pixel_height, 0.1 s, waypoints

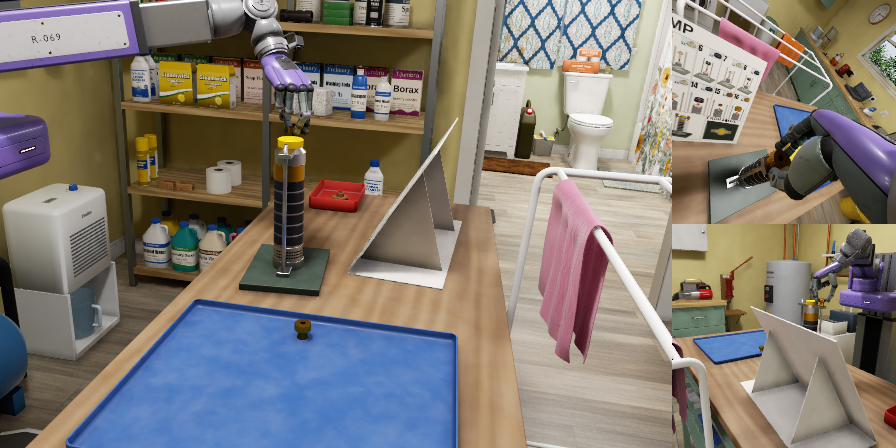R -69 218 1138, -1 100 0, 63 0 -77, 25, tips 15 26 122, 24 67 123, 5 67 123, -8 29 65, -17 31 57. Base. Camera 503, 2 34 94, 100 -5 0

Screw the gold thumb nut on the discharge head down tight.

R294125285501444499508t500497501i500505500m501505500r499502509l500500506 B500500501
